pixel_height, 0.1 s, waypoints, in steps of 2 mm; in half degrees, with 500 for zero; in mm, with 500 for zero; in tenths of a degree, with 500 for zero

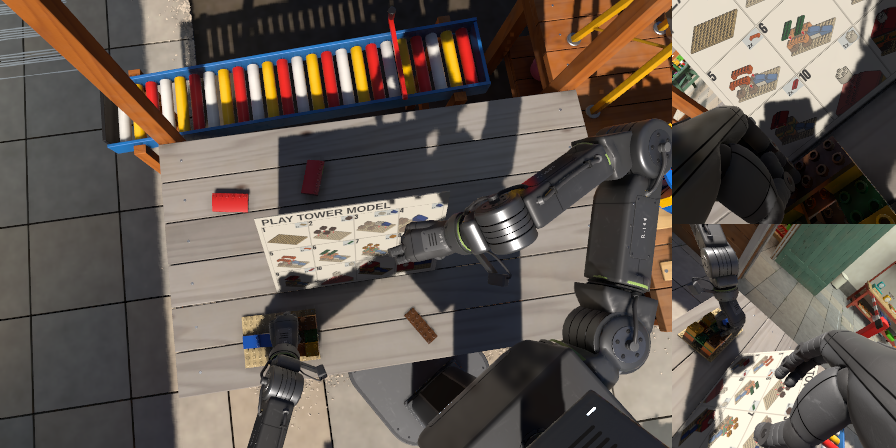R 153 785 83, 0 100 0, -99 0 -13, 42, tips 13 12 104, 20 67 106, 6 66 105, -8 34 55, -18 33 50. L -85 1087 -53, 5 99 9, 13 8 -99, 0, tips 18 -37 67, 15 -37 103, 5 -37 62, -9 -34 55, -19 -33 51. Base. Camera 1933, 1 98 17, 100 -1 0

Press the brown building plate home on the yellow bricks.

R413253574500500500499t500500500m501499500r500501499l500500500 L295324417497500499500t500500500i499494502m500500500r500500500l500500501 B500500500
